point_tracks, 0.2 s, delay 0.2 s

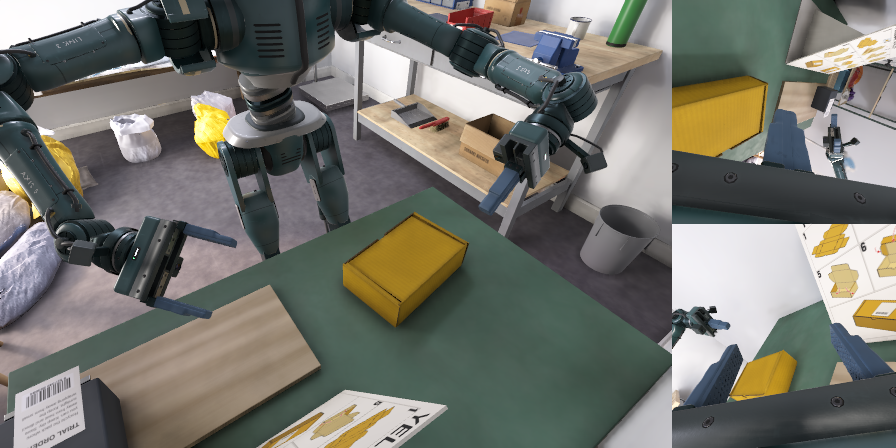R -167 72 499, 96 23 -17, -27 93 -26, 90. L 240 -29 570, -60 80 1, -49 -36 -79, 0. Base. Camera 580, -1 -74 -67
0: (137.6, 254.1, 0.520)
1: (226.9, 237.5, 0.513)
2: (198.5, 315.0, 0.484)
10: (534.3, 143.0, 0.568)
11: (487.1, 201.9, 0.562)
12: (489.1, 207.0, 0.578)
base: (0.000, 0.000, 0.000)

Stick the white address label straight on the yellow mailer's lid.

0: (58.2, 256.6, 0.534)
1: (99.6, 277.2, 0.461)
2: (95.7, 335.9, 0.511)
10: (534.3, 143.0, 0.569)
11: (487.1, 201.9, 0.562)
12: (489.2, 207.0, 0.578)
